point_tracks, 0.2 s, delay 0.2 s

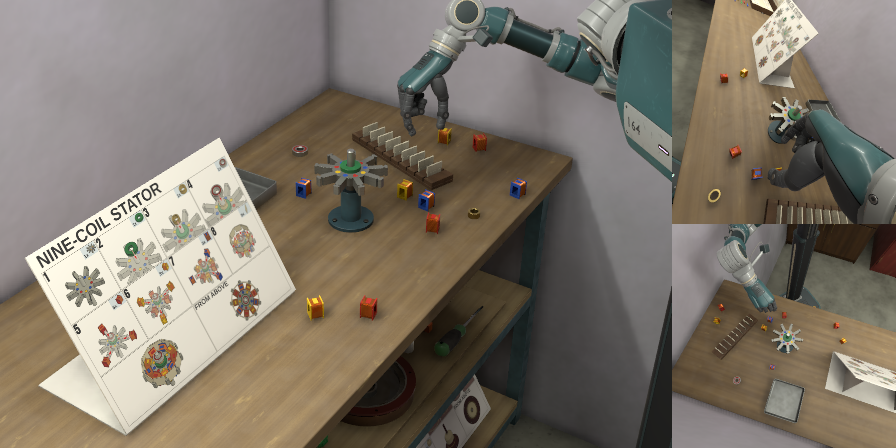R 168 -186 1855, 10 92 39, -92 23 -31, 29, tips 15 14 125, 15 73 126, 6 43 74, -10 40 66, -22 39 59. Base. Camera 1858, -1 -83 -55
0: (419.4, 63.1, 1.808)
1: (435.1, 122.5, 1.862)
2: (411.9, 127.7, 1.847)
3: (0.015, 0.014, 0.125)
4: (0.015, 0.073, 0.126)
5: (0.006, 0.043, 0.074)
6: (-0.010, 0.040, 0.066)
7: (-0.022, 0.039, 0.059)
base: (0.000, 0.000, 0.000)

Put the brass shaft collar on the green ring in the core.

0: (455.9, 103.4, 1.821)
1: (466.0, 159.2, 1.886)
2: (444.6, 164.2, 1.871)
3: (0.015, 0.017, 0.124)
4: (0.014, 0.073, 0.126)
5: (0.006, 0.044, 0.074)
6: (-0.010, 0.041, 0.065)
